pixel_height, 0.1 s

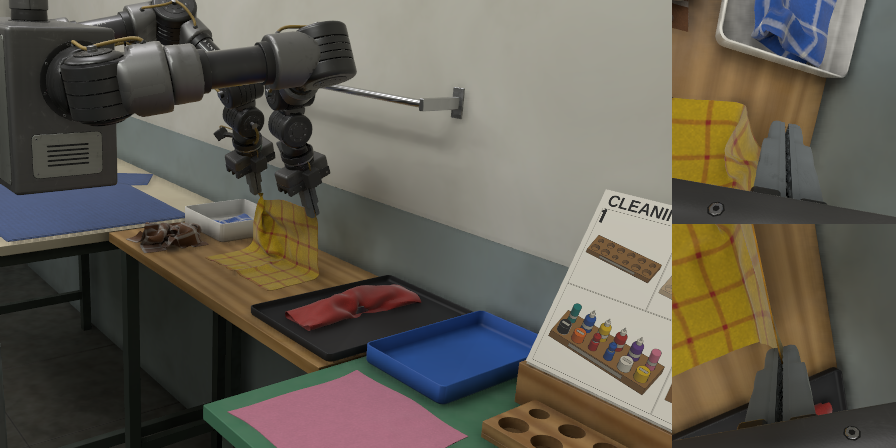R -29 444 1665, 25 92 29, 73 -38 57, 2. L -172 444 1846, 11 89 45, 73 -38 57, 1. Base. Camera 598, 1 27 96, 100 -5 0

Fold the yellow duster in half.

R306216142502500497498 L248193142501500496499 B500500500
